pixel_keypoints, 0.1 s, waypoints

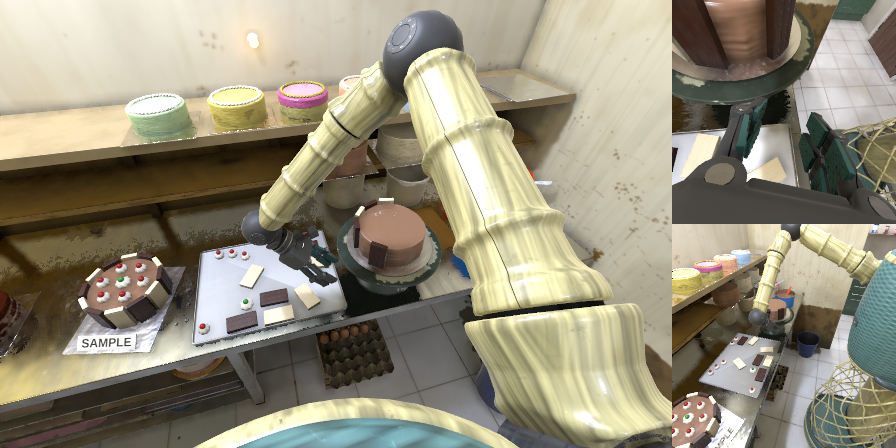R -23 129 816, 69 52 50, -7 74 -67, 54. Base. Camera 1640, 0 -73 -69

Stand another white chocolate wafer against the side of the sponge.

R459533512490554511484586513 B500500500
